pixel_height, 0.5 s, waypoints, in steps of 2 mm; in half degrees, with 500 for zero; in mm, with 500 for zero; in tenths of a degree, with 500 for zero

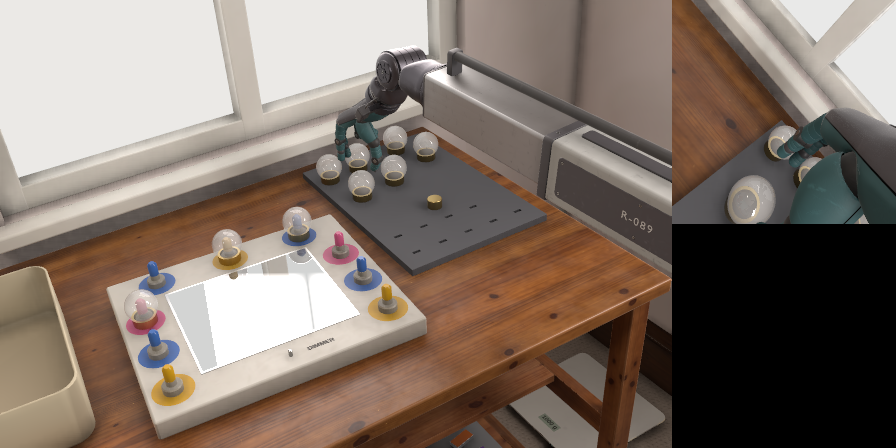R -23 687 1292, 0 100 0, -69 0 72, 64, tips 14 8 122, 24 87 123, 6 87 123, -8 31 78, -18 32 70. Base. Camera 1566, -5 54 84, 100 10 0

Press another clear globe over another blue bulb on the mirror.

R359176420500500500501t501500500i500500500m500499500r500500499l500500501 B500500500
